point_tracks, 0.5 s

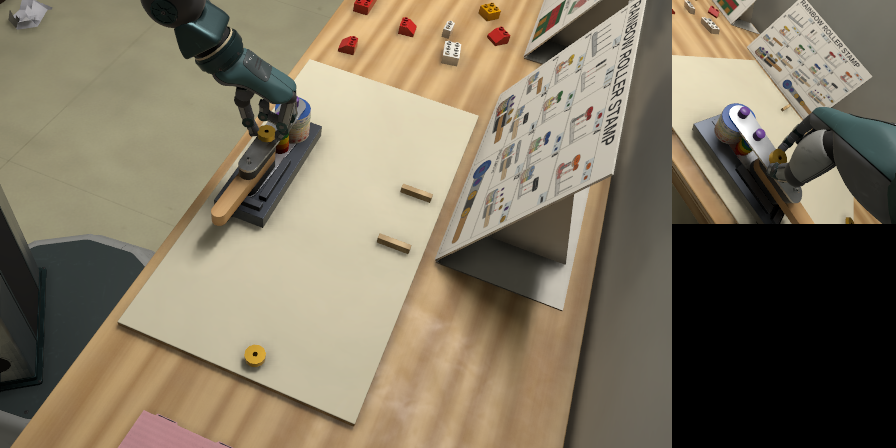R -100 -136 940, -10 62 78, 99 16 0, 11, tips 15 29 124, 15 64 125, 7 44 63. Base. Camera 763, 10 -62 -78
0: (267.7, 61.3, 0.847)
1: (255.6, 127.4, 0.940)
2: (276.4, 130.8, 0.940)
3: (0.015, 0.029, 0.124)
4: (0.015, 0.064, 0.125)
5: (0.007, 0.044, 0.063)
base: (0.000, 0.000, 0.000)

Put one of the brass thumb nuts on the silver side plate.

0: (267.5, 62.3, 0.848)
1: (253.4, 127.8, 0.941)
2: (278.4, 131.9, 0.941)
3: (0.010, 0.025, 0.124)
4: (0.020, 0.068, 0.125)
5: (0.007, 0.044, 0.067)
